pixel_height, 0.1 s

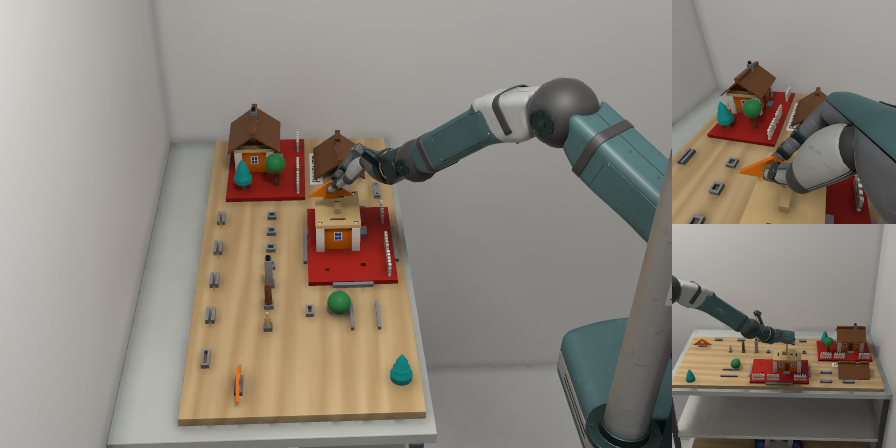R -10 970 1449, -70 72 6, 6 -3 100, 0, tips 16 37 125, 17 53 126, 6 44 69. Base. Camera 1118, 0 59 81, 100 1 0

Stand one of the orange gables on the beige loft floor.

R337180131500504500500t501505499i501495499m500500500 B500500500
